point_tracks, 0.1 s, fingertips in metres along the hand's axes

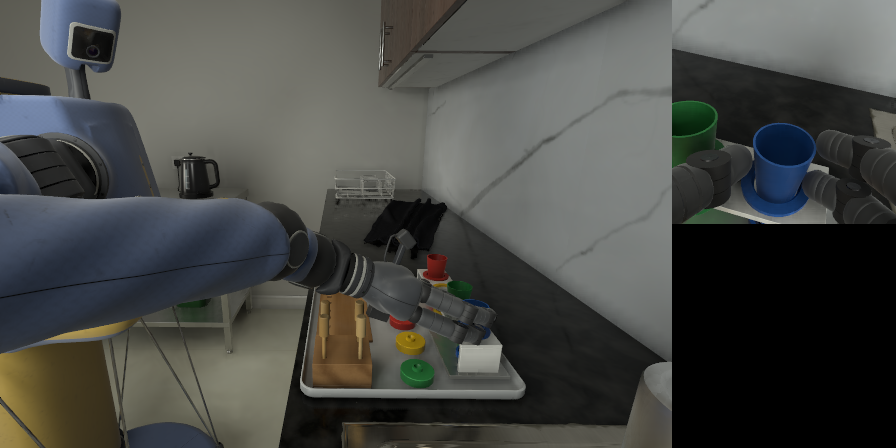R 202 138 532, 91 34 23, 18 18 -97, 38, tips 0 -33 176, 15 31 178, -15 24 178. Base. Camera 1219, 1 -97 -26
0: (398.5, 289.6, 0.504)
1: (456.4, 305.1, 0.560)
2: (477.3, 321.4, 0.503)
3 thumb: (0.000, -0.033, 0.176)
4 index: (0.015, 0.031, 0.178)
5 middle: (-0.015, 0.024, 0.178)
base: (0.000, 0.000, 0.000)

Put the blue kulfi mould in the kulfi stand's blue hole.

0: (398.5, 289.7, 0.504)
1: (455.4, 304.3, 0.563)
2: (478.7, 322.5, 0.500)
3 thumb: (0.000, -0.034, 0.176)
4 index: (0.015, 0.033, 0.178)
5 middle: (-0.015, 0.033, 0.178)
